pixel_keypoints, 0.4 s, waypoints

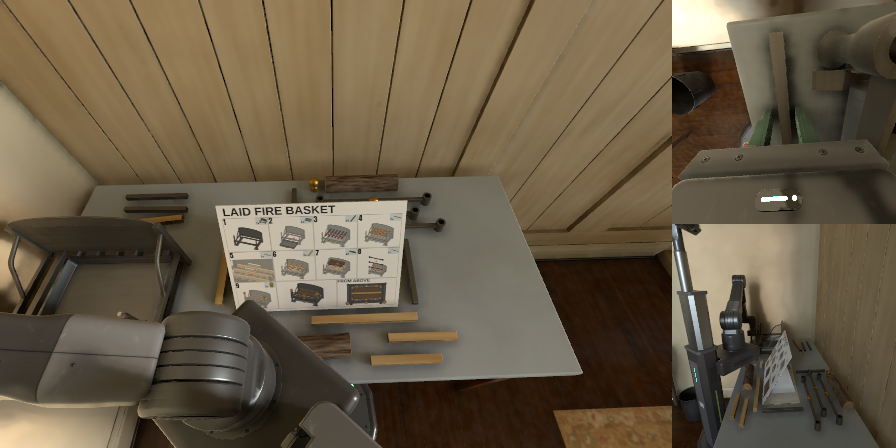R -682 335 726, -1 55 83, -3 -83 55, 31. Base. Camera 810, 0 -55 -83

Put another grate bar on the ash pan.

R163699504206721515211707492 B500500500
